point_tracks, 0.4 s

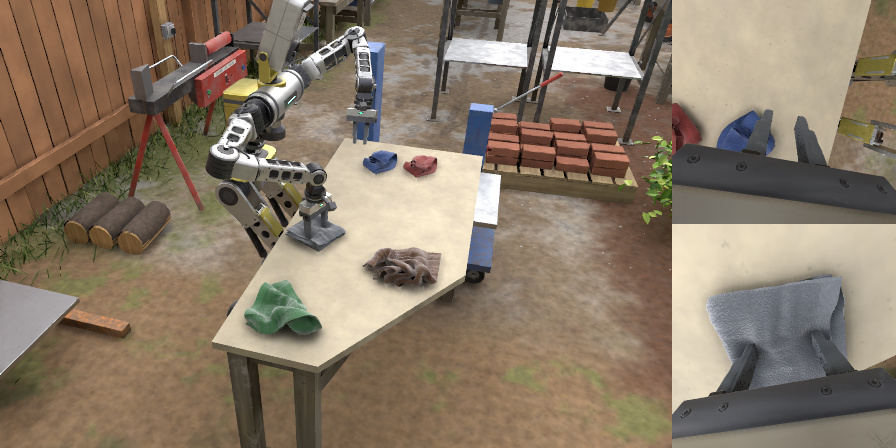R -65 19 1789, 0 83 56, -62 44 -65, 69. L 92 -321 2085, -7 97 24, -96 -14 24, 30. Base. Camera 1803, 1 -83 -56
0: (314.6, 197.8, 1.722)
1: (323.8, 222.7, 1.819)
2: (306.4, 234.8, 1.760)
10: (361.6, 108.2, 2.056)
11: (352.7, 139.3, 2.091)
12: (365.2, 140.5, 2.079)
base: (0.000, 0.000, 0.000)

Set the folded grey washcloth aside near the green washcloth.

0: (307.3, 206.9, 1.682)
1: (314.2, 231.3, 1.782)
2: (301.4, 245.7, 1.715)
10: (361.7, 108.3, 2.056)
11: (352.7, 139.4, 2.091)
12: (365.2, 140.6, 2.079)
